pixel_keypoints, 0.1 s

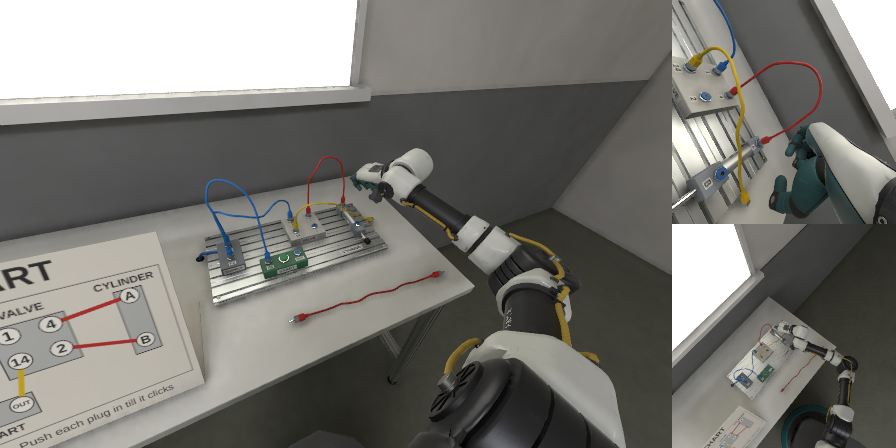R 91 -92 793, -1 48 88, -72 -61 32, 17, tips 17 24 106, 17 69 107, 6 43 74, -10 40 66, -22 39 59. Base. Head -41 36. Camera 565, 7 -76 -65

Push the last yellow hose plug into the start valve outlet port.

R537427550538472535527459542t500500500i499500500m500500499r500501499l500500500 B500500500
